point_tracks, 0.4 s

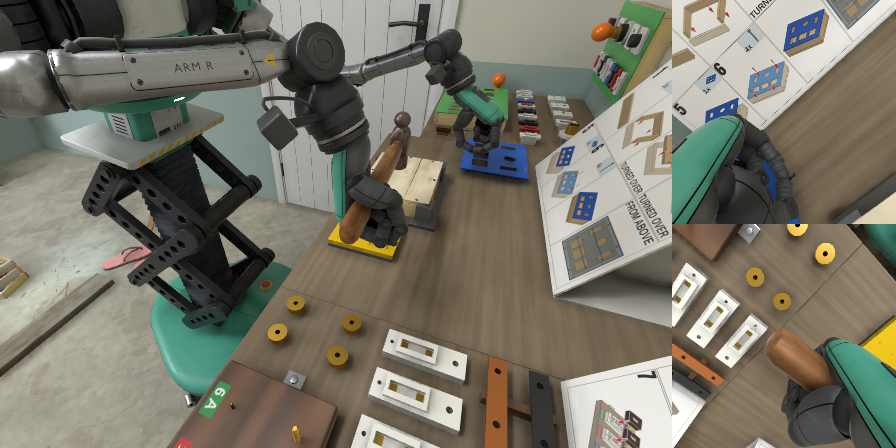R 93 16 375, 85 52 1, -39 63 67, 0, tips 19 65 97, 20 42 63, 6 42 64, -11 38 61, -21 34 59. L 295 -152 691, 2 78 62, -87 -29 40, 0, tips 18 -40 106, 19 -51 107, 7 -43 69, -10 -41 61, -22 -40 55. Base. Camera 1185, -2 -78 -62
0: (326.5, 183.3, 0.373)
1: (418.8, 231.5, 0.368)
2: (409.3, 241.7, 0.382)
3: (0.019, 0.065, 0.097)
4: (0.020, 0.042, 0.063)
5: (0.006, 0.042, 0.064)
6: (-0.011, 0.038, 0.061)
7: (-0.021, 0.034, 0.059)
10: (486.8, 95.3, 0.617)
11: (466.7, 151.7, 0.695)
12: (476.4, 153.6, 0.687)
13: (0.018, -0.040, 0.106)
14: (0.019, -0.051, 0.107)
15: (0.007, -0.043, 0.069)
16: (-0.010, -0.041, 0.061)
17: (-0.022, -0.040, 0.055)
base: (0.000, 0.000, 0.000)

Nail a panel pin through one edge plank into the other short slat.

0: (325.7, 182.1, 0.371)
1: (418.2, 230.6, 0.368)
2: (408.7, 240.5, 0.382)
3: (0.025, 0.081, 0.073)
4: (0.019, 0.041, 0.061)
5: (0.006, 0.042, 0.062)
6: (-0.012, 0.039, 0.057)
7: (-0.020, 0.035, 0.052)
10: (473.4, 90.4, 0.638)
11: (455.2, 145.9, 0.715)
12: (464.5, 146.6, 0.712)
13: (0.018, -0.042, 0.105)
14: (0.019, -0.049, 0.106)
16: (-0.010, -0.041, 0.062)
17: (-0.021, -0.040, 0.055)
